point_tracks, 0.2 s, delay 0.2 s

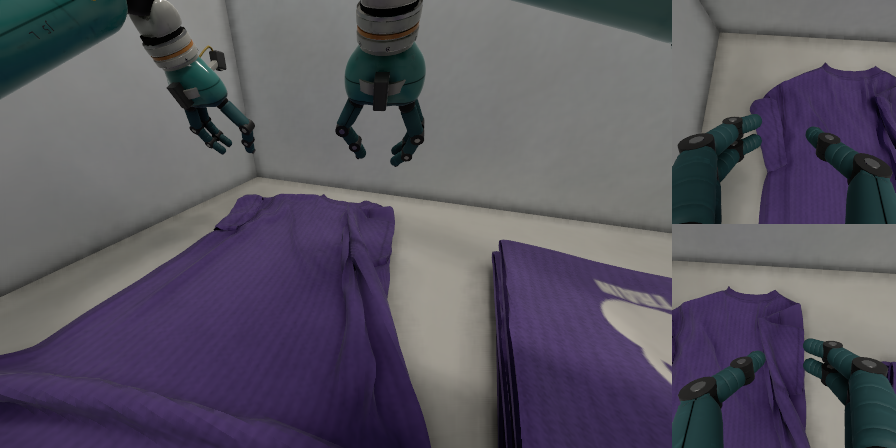R 67 -115 355, 11 48 87, 98 11 -18, 39, tips 0 -28 145, 12 28 146, -12 28 146. L -199 -157 443, 16 52 84, 94 19 -29, 45, tips 0 31 146, 12 -31 147, -12 -31 146. Base. Head 10 30. Camera 260, 0 -87 -50
0: (383.2, 68.6, 0.250)
1: (358.8, 149.3, 0.360)
2: (396.3, 151.3, 0.350)
3: (0.000, -0.028, 0.145)
4: (0.012, 0.028, 0.146)
5: (-0.012, 0.028, 0.146)
10: (192.2, 79.7, 0.342)
11: (247.9, 145.0, 0.434)
12: (221.2, 142.3, 0.453)
13: (0.000, 0.031, 0.146)
14: (0.012, -0.031, 0.147)
15: (-0.012, -0.031, 0.146)
base: (0.000, 0.000, 0.000)
head: (0.173, 0.525)

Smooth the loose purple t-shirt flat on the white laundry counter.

0: (348.9, 92.5, 0.281)
1: (341.6, 160.9, 0.389)
2: (364.2, 162.3, 0.382)
3: (0.000, -0.022, 0.146)
4: (0.012, 0.021, 0.147)
5: (-0.012, 0.021, 0.147)
10: (205.0, 95.4, 0.359)
11: (249.4, 157.3, 0.453)
12: (224.6, 153.3, 0.465)
13: (0.000, 0.030, 0.146)
14: (0.012, -0.028, 0.146)
15: (-0.012, -0.029, 0.146)
head: (0.173, 0.524)
